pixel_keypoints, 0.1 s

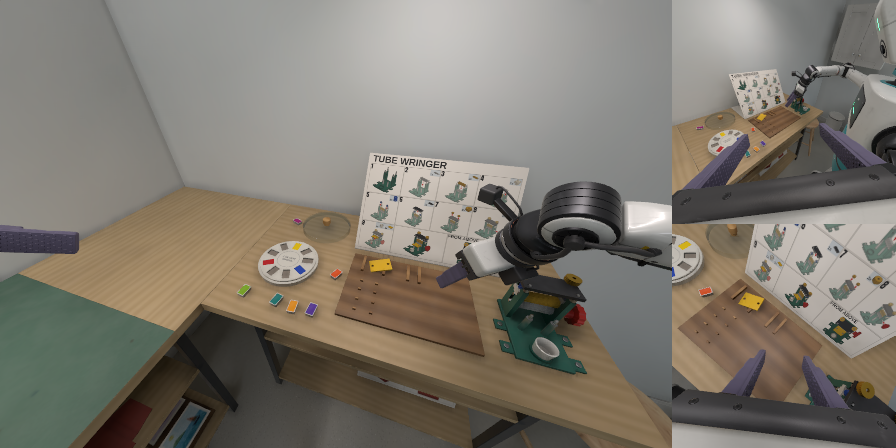R 264 113 481, -3 47 88, 97 -21 15, 67. L -277 41 195, 86 10 50, 46 30 -84, 128. Base. Camera 489, 0 -81 -58

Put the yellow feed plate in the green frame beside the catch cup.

R624531549579567547616555534 L060571500114658499230524500 B500500500
